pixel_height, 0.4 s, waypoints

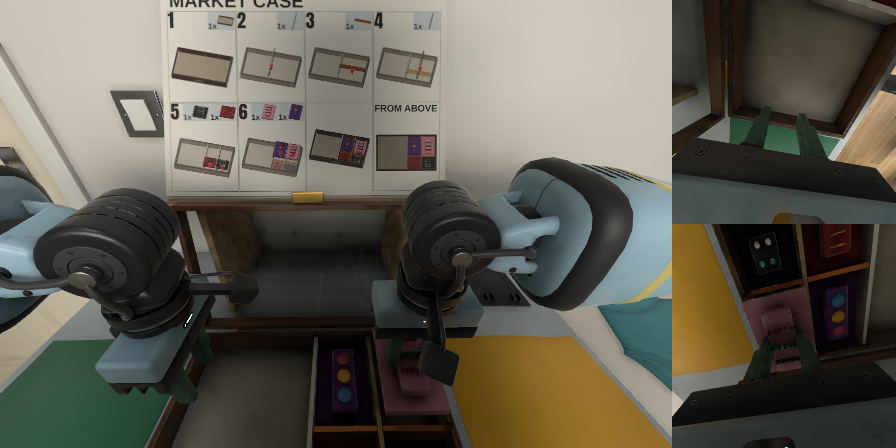R 99 331 190, 0 100 0, -100 0 -1, 33. L -179 328 165, -1 100 0, 1 0 -100, 36. Base. Head 0 32. Camera 419, 0 53 85, 100 0 0

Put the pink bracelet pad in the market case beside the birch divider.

R402377030500500500487 L194373091500500500500 B500500500 E500500
